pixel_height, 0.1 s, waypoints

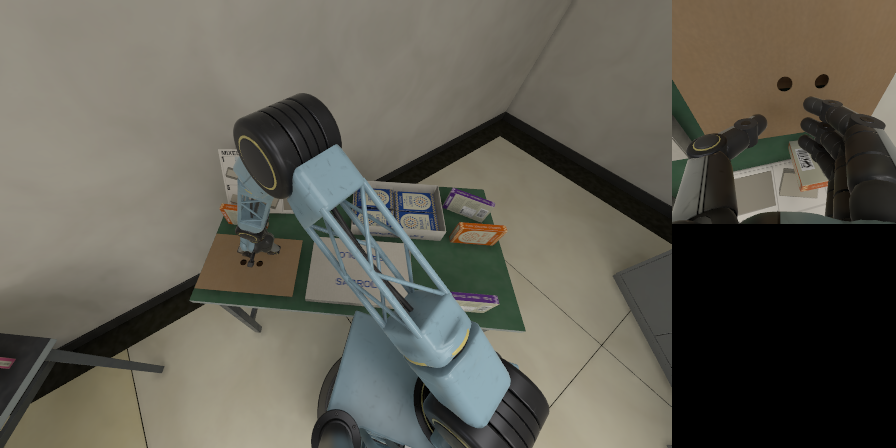R -301 913 480, -18 96 20, -97 -21 14, 45, tips 0 -35 176, 30 33 178, 0 33 178, -30 33 178. Base. Camera 1019, 0 84 55, 100 0 0

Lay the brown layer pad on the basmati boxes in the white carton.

R251253096485494489500t500500500i500500500m500501500r500501500 B500500500
